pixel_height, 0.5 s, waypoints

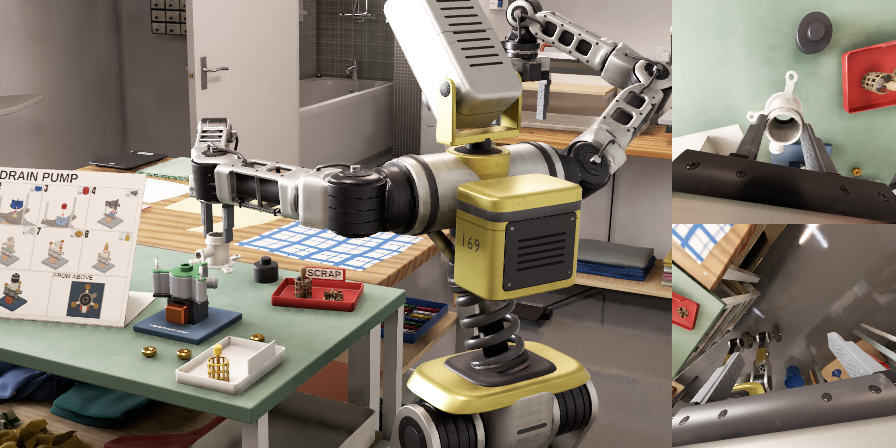R 378 345 2028, 0 100 0, 88 0 48, 110. L -240 575 1944, 0 100 0, 79 0 -61, 45. Base. Camera 704, 0 27 96, 100 0 0

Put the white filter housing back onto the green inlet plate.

R518115359 L213197211500497500490 B500500500
